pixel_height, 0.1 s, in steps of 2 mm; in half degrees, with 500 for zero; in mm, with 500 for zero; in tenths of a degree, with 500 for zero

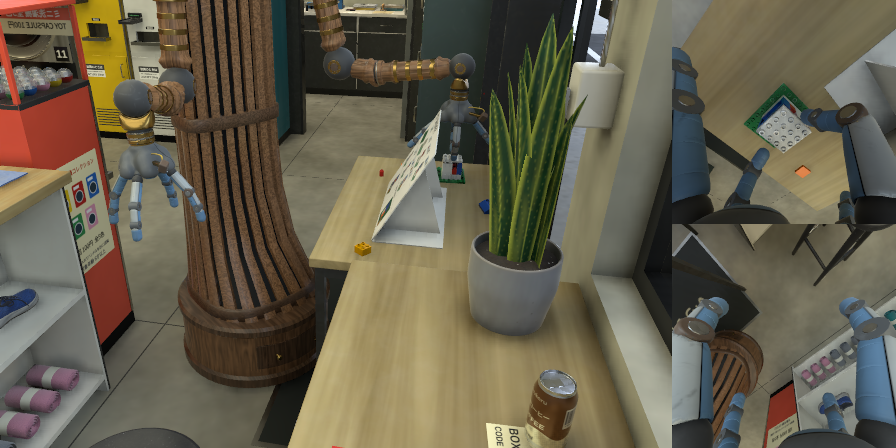R -430 589 1209, 7 99 -9, -99 8 10, 195, tips 0 -110 179, 109 0 179, 0 109 179, -109 0 179. L 402 630 1807, 0 100 -1, -15 -1 -99, 72, tips 0 45 179, 144 0 159, 0 -46 179, -146 0 157. Base. Camera 1487, 0 45 89, 100 0 0

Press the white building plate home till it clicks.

R156215449 L452151428500500500483t500491488i502500498m500511485r500500500 B500500500
